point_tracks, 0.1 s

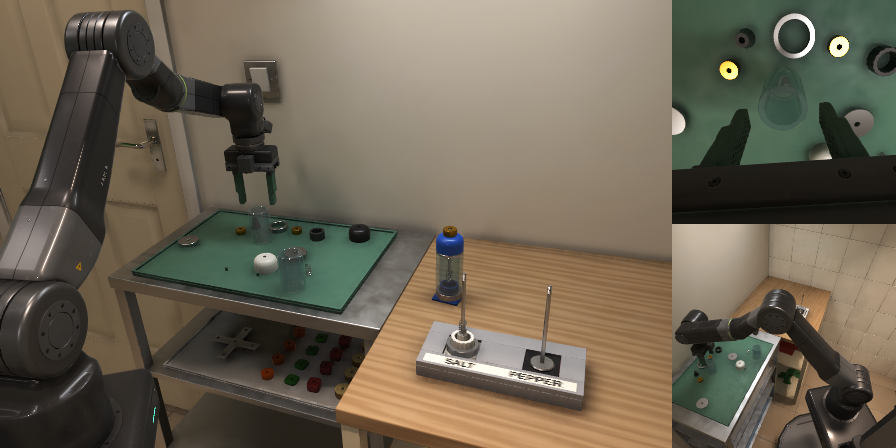R -180 -59 1299, 7 90 43, 97 4 -25, 63. Base. Camera 603, -7 -90 -43
0: (249.3, 147.1, 1.248)
1: (239.8, 196.8, 1.310)
2: (273.5, 197.8, 1.289)
base: (0.000, 0.000, 0.000)

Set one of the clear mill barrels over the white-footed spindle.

0: (249.9, 155.3, 1.256)
1: (240.4, 204.4, 1.317)
2: (273.9, 205.5, 1.297)
